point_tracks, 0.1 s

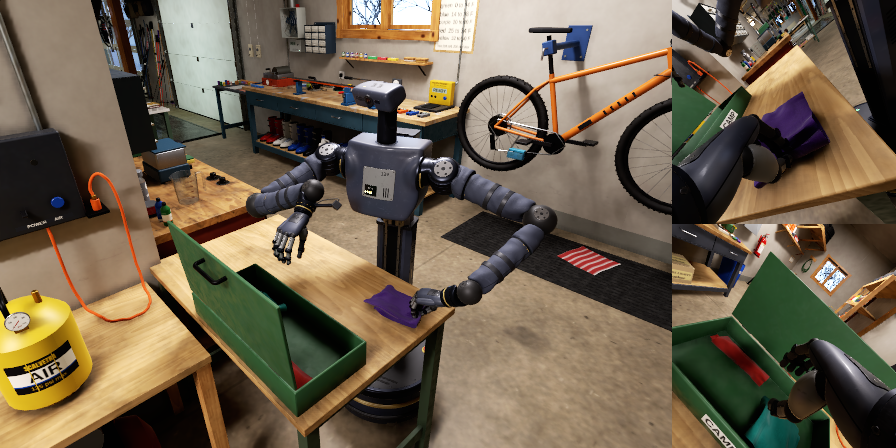R -130 102 1243, -10 96 24, -48 17 -86, 51, tips 15 14 124, 21 80 125, 4 80 125, -12 80 122, -27 83 109. L 288 299 1367, -18 78 59, 77 49 -40, 0, tips 16 -44 122, 22 -57 126, 4 -56 124, -12 -52 122, -28 -53 109. Base. Camera 926, -2 -89 -46
0: (295.6, 218.5, 1.213)
1: (299.0, 253.6, 1.273)
2: (285.7, 259.1, 1.212)
3: (0.015, 0.014, 0.124)
4: (0.021, 0.080, 0.125)
5: (0.004, 0.080, 0.125)
6: (-0.012, 0.080, 0.122)
7: (-0.027, 0.083, 0.109)
10: (431.9, 286.9, 1.295)
11: (422.8, 313.1, 1.362)
12: (417.7, 309.7, 1.371)
13: (0.016, -0.044, 0.122)
14: (0.022, -0.057, 0.126)
15: (0.004, -0.056, 0.124)
16: (-0.012, -0.052, 0.122)
17: (-0.028, -0.053, 0.109)
base: (0.000, 0.000, 0.000)

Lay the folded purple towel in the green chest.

0: (295.6, 218.5, 1.213)
1: (299.1, 253.5, 1.273)
2: (285.7, 259.1, 1.212)
6: (-0.012, 0.081, 0.122)
7: (-0.027, 0.082, 0.109)
10: (431.4, 284.5, 1.293)
11: (422.7, 311.1, 1.359)
12: (417.6, 307.7, 1.368)
13: (0.018, -0.065, 0.112)
14: (0.020, -0.041, 0.119)
15: (0.005, -0.050, 0.122)
16: (-0.012, -0.051, 0.122)
17: (-0.028, -0.054, 0.109)
